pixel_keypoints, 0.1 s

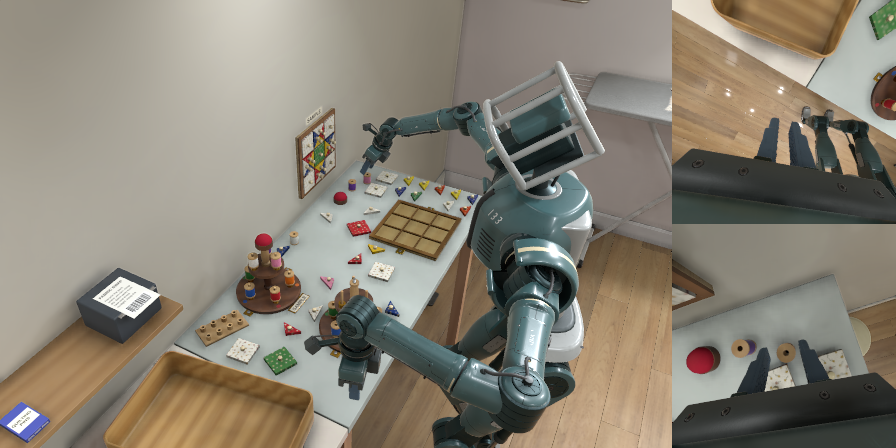R 115 -206 2186, -34 57 74, 57 -51 65, 41. L 40 331 1195, 1 79 61, 23 -60 77, 15. Base. Camera 1241, -1 -79 -61

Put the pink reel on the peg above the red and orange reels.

R543382500526421501534410501 L520685500 B500500500
